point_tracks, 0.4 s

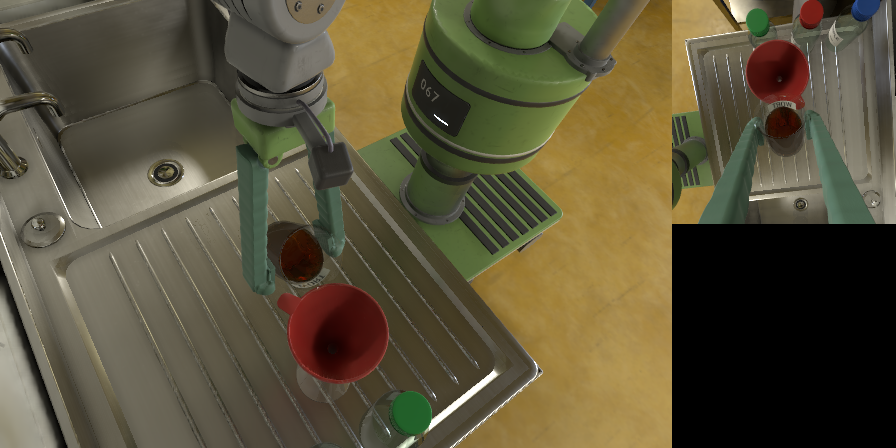R -47 36 528, -2 61 79, -82 44 -37, 71. Camera 1602, 11 -52 -85
0: (288.5, 183.8, 0.433)
1: (326.7, 236.8, 0.545)
2: (259.9, 273.0, 0.512)

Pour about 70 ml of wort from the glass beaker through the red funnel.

0: (290.8, 184.9, 0.430)
1: (323.1, 239.2, 0.540)
2: (265.0, 270.6, 0.511)
